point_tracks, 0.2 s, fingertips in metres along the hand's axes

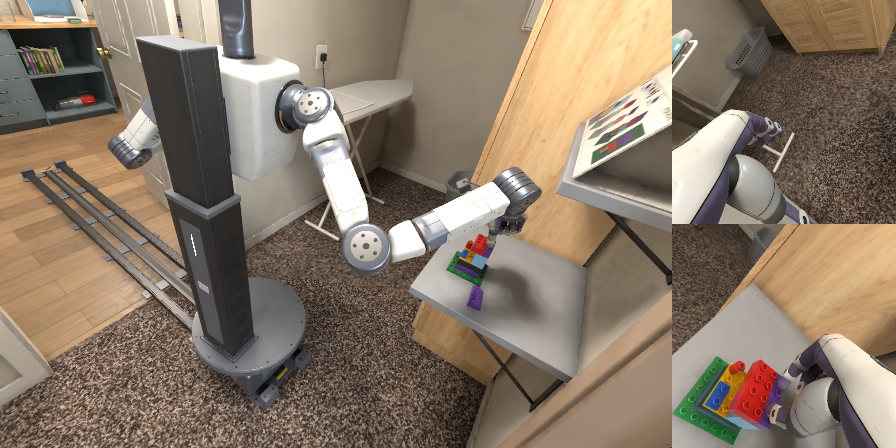R 406 42 820, 0 84 55, 56 -46 69, 8, tips 15 30 125, 15 64 126, 6 43 74, -10 40 66, -21 39 60. L -389 -283 1335, -10 79 60, -95 12 -30, 96, tips 15 12 123, 21 -106 124, 4 -106 125, -13 -107 122, -28 -104 102. Camera 610, 10 -79 -60
0: (504.7, 198.8, 0.754)
1: (489.9, 242.0, 0.810)
2: (492.3, 236.7, 0.830)
3 thumb: (0.015, 0.030, 0.125)
4 index: (0.015, 0.064, 0.126)
5 middle: (0.006, 0.043, 0.074)
6 ring: (-0.010, 0.040, 0.066)
7 little: (-0.021, 0.039, 0.060)
10: (240.7, 128.6, 1.262)
11: (228.7, 156.9, 1.317)
12: (257.1, 155.5, 1.353)
13 thumb: (0.015, 0.012, 0.123)
14 index: (0.021, -0.106, 0.124)
15 middle: (0.004, -0.106, 0.125)
16 ring: (-0.013, -0.107, 0.122)
17 little: (-0.028, -0.104, 0.102)

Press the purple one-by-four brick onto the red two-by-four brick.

0: (506.3, 195.7, 0.748)
1: (491.0, 240.1, 0.802)
2: (494.1, 233.3, 0.827)
3 thumb: (0.015, 0.024, 0.126)
4 index: (0.014, 0.069, 0.127)
7 little: (-0.021, 0.040, 0.060)
10: (240.7, 128.5, 1.262)
11: (228.7, 156.8, 1.317)
12: (257.0, 155.4, 1.352)
